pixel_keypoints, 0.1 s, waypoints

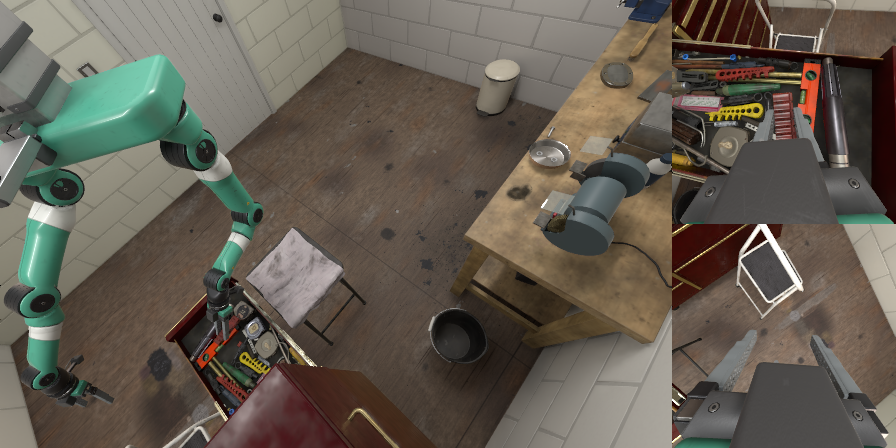R -819 608 959, 8 74 67, -99 12 -1, 80. L -405 392 999, -11 88 45, -86 -31 41, 27. Base. Camera 1106, -21 -47 -86

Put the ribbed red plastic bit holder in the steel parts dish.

R237744501 L383626498383660497390666502 B499502500
